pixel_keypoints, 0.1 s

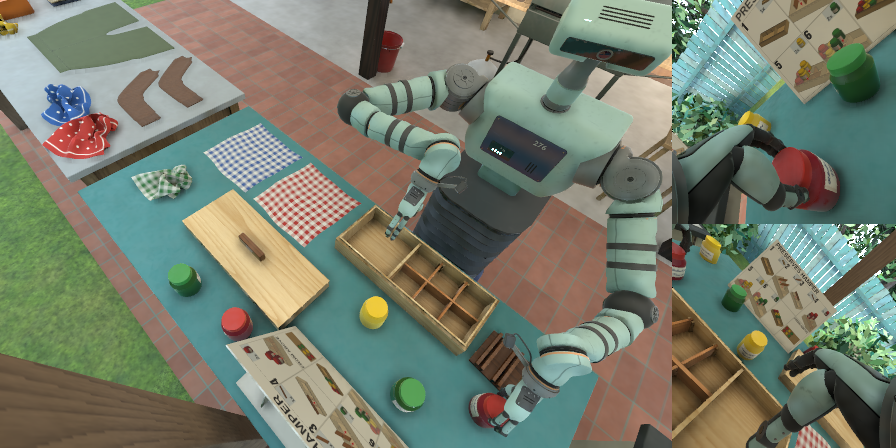R 173 2 815, -7 55 83, -68 59 -44, 81, tips 13 -10 103, 18 89 104, 3 90 105. L 361 408 701, -6 55 83, 51 -70 50, 48, tips 13 -12 105, 17 -72 106, 3 -73 105. Base. Camera 1646, 7 -55 -83

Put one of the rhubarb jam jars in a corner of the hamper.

R578456500 L693765488664754484659789495t503462486i499526495m501515497
